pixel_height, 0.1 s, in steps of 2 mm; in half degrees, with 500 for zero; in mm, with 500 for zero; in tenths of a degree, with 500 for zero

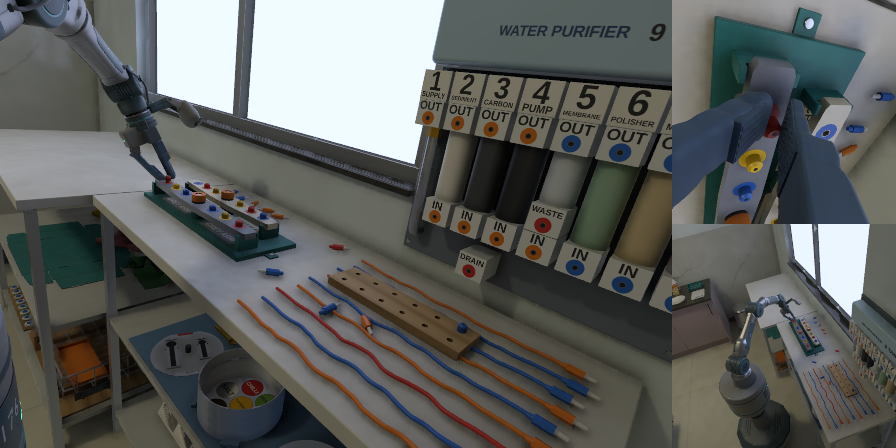R -427 286 1044, 39 90 17, 65 -40 65, 12. Base. Camera 1197, 5 33 94, 99 -15 0

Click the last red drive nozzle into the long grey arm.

R167175453505500505497
